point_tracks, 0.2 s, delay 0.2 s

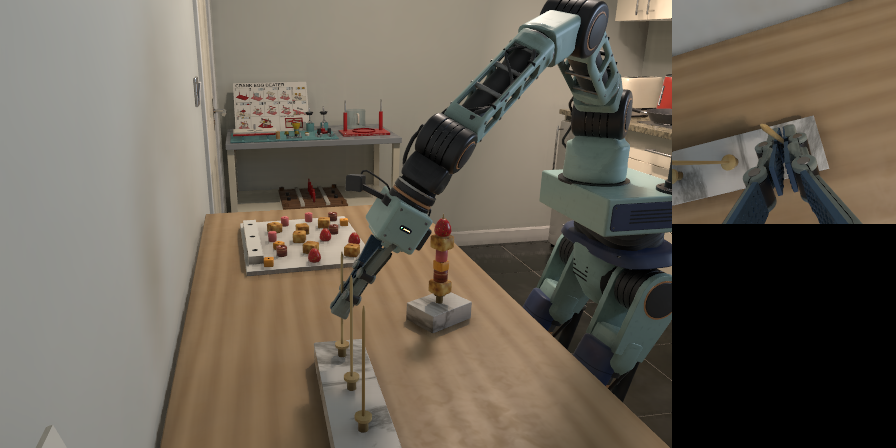R 12 120 866, -51 83 20, -14 -31 94, 3. Base. Camera 504, -1 -95 -31
0: (384.8, 236.4, 0.841)
1: (343.8, 305.6, 0.855)
2: (341.5, 299.0, 0.876)
base: (0.000, 0.000, 0.000)

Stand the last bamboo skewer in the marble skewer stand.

0: (384.7, 236.2, 0.842)
1: (345.0, 308.9, 0.845)
2: (340.4, 295.4, 0.888)
